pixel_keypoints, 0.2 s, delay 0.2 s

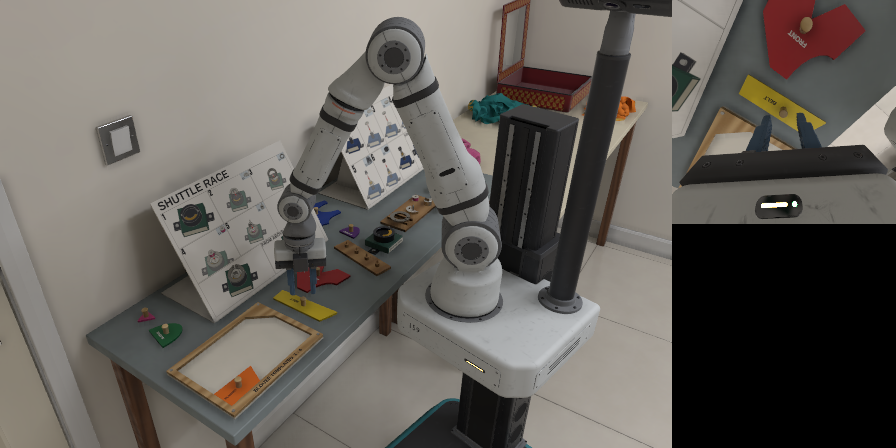R -76 147 1294, 2 86 52, 100 -6 5, 36. Base. Camera 844, -3 -86 -51

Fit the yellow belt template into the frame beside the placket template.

R463545510456610510477608510 B500500500
